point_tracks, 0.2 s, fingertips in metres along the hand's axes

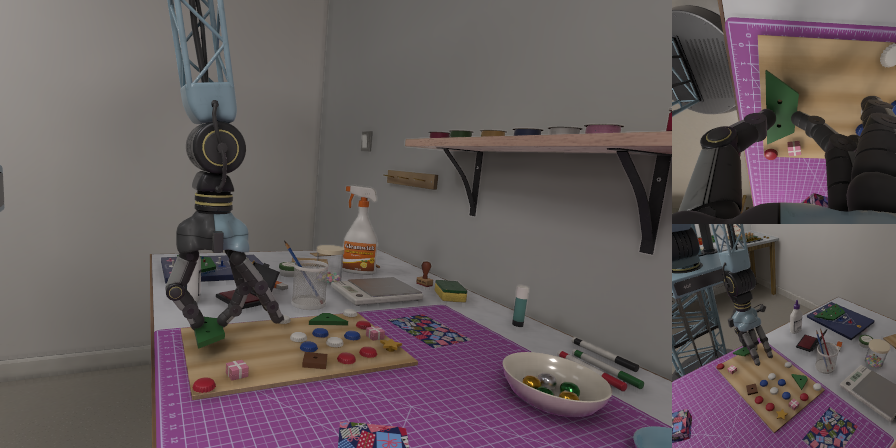R -211 152 712, -7 99 15, 92 0 40, 20, tips 0 -23 176, 30 106 171, 0 20 179, -30 106 171. Camera 344, 7 -99 -15
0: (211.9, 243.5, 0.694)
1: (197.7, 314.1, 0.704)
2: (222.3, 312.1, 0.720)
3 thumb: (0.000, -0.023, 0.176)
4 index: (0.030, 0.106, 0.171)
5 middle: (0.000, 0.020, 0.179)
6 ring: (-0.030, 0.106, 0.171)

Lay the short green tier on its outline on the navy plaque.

0: (216.2, 218.9, 0.712)
1: (206.6, 287.8, 0.725)
2: (221.7, 287.0, 0.735)
3 thumb: (0.000, -0.011, 0.172)
4 index: (0.030, 0.102, 0.173)
5 middle: (0.000, 0.003, 0.172)
6 ring: (-0.030, 0.102, 0.173)
